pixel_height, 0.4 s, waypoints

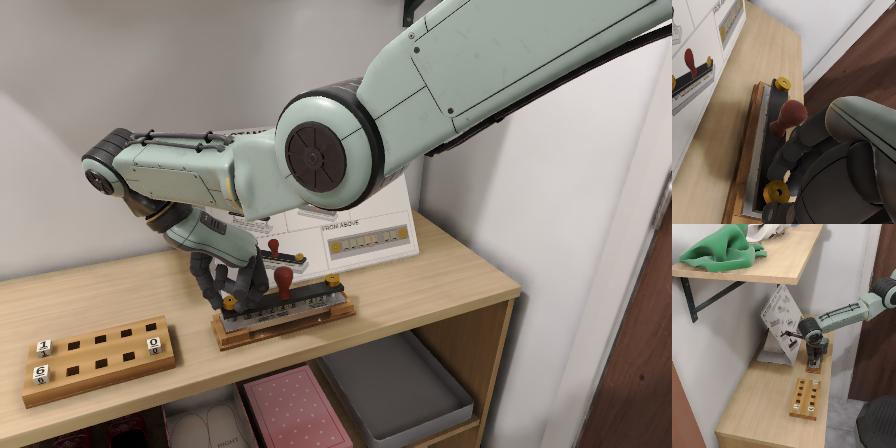R -155 441 608, -2 100 0, 99 2 12, 17, tips 20 37 148, 31 75 149, 8 72 148, -13 52 68. Camera 508, 1 45 89, 100 -3 0

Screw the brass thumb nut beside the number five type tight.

R230297068500487500502t500499500i500501500m500501500r500500500
